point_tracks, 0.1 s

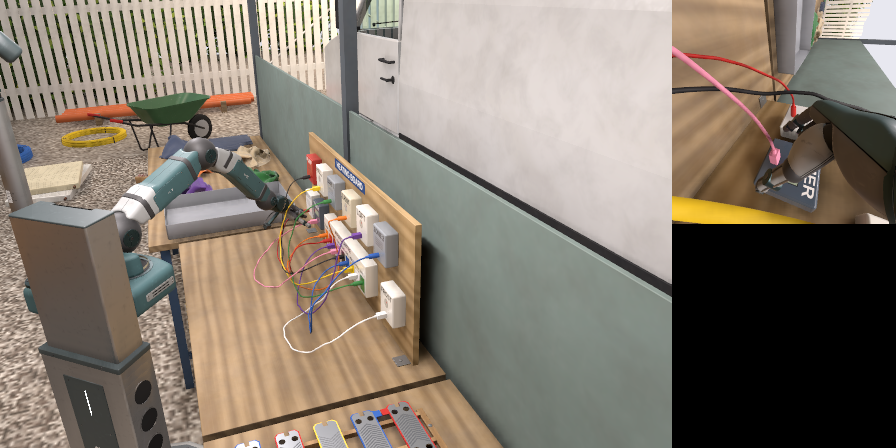R -116 -15 2111, 78 50 38, -20 -39 90, 57, tips 15 -3 125, 17 96 127, 7 44 72. Base. Camera 964, -4 -91 -40
0: (279.3, 203.2, 2.065)
1: (306.3, 222.9, 2.076)
2: (303.3, 215.3, 2.146)
3: (0.015, -0.003, 0.125)
4: (0.017, 0.096, 0.127)
5: (0.007, 0.044, 0.072)
base: (0.000, 0.000, 0.000)

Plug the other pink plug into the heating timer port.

0: (276.5, 199.4, 2.049)
1: (304.1, 220.0, 2.055)
2: (300.4, 211.0, 2.137)
3: (0.015, -0.013, 0.123)
4: (0.016, 0.106, 0.123)
5: (0.006, 0.043, 0.074)
